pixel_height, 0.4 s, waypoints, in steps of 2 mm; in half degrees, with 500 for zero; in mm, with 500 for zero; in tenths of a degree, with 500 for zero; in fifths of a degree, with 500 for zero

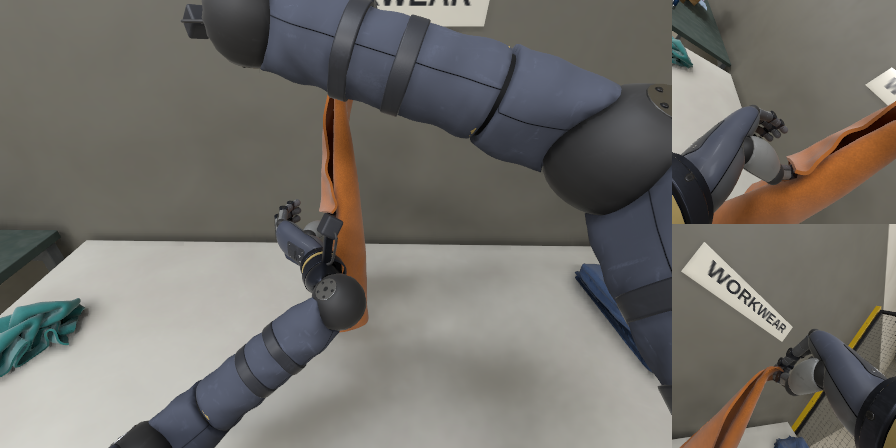R 19 47 515, 38 64 67, 31 -77 56, 0, tips 18 38 124, 22 51 126, 7 47 125, -13 47 122, -28 49 109. L -44 302 513, 27 0 96, 96 0 -27, 52, tips 15 -13 124, 21 -80 125, 4 -80 125, -12 -81 121, -28 -83 109. Base. Head 0 33. Camera 1438, 0 55 84, 100 0 0

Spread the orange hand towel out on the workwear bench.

R348055696t503537480i496476488m497491494r500500500l500501500 L309203575500492500501t500500500i500500500m500500500r499500501l500500500
